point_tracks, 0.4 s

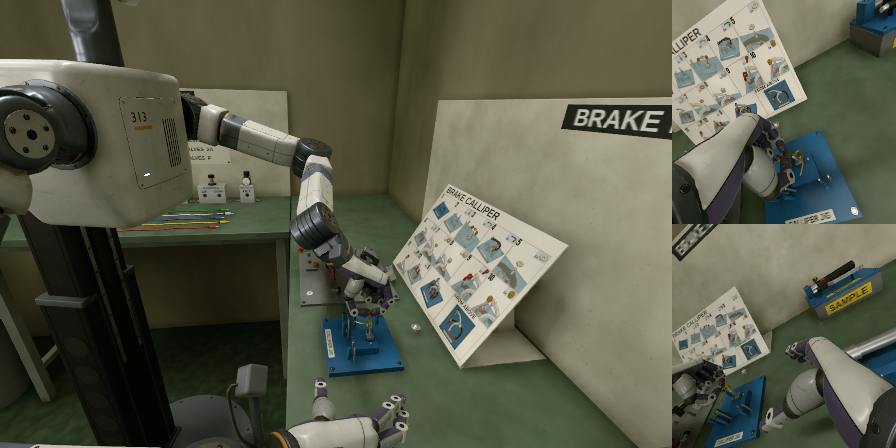R 32 247 432, 24 1 97, 96 12 -24, 96, tips 15 -12 123, 21 106 124, 4 106 125, -13 107 122, -28 104 102. L 69 190 610, 2 98 22, -97 7 -24, 1, tips 17 -34 106, 19 -56 108, 7 -44 65, -10 -42 58, -21 -41 52. Base. Camera 474, 2 -93 -37
0: (338.0, 455.6, 0.316)
1: (319.2, 383.6, 0.446)
2: (398.0, 404.3, 0.418)
3: (0.015, -0.012, 0.123)
4: (0.021, 0.106, 0.124)
5: (0.004, 0.106, 0.125)
6: (-0.013, 0.107, 0.122)
7: (-0.028, 0.104, 0.102)
10: (368.8, 260.1, 0.584)
11: (363.7, 316.6, 0.607)
12: (373.5, 315.1, 0.612)
13: (0.017, -0.034, 0.106)
14: (0.019, -0.056, 0.108)
15: (0.007, -0.044, 0.065)
16: (-0.010, -0.042, 0.058)
17: (-0.021, -0.041, 0.052)
base: (0.000, 0.000, 0.000)

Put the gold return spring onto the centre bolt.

0: (337.9, 455.7, 0.316)
1: (319.2, 383.6, 0.446)
2: (398.0, 404.3, 0.418)
10: (368.7, 265.2, 0.582)
11: (364.7, 321.6, 0.606)
12: (373.6, 319.6, 0.612)
13: (0.019, -0.037, 0.104)
14: (0.020, -0.053, 0.106)
16: (-0.011, -0.042, 0.057)
17: (-0.021, -0.041, 0.053)
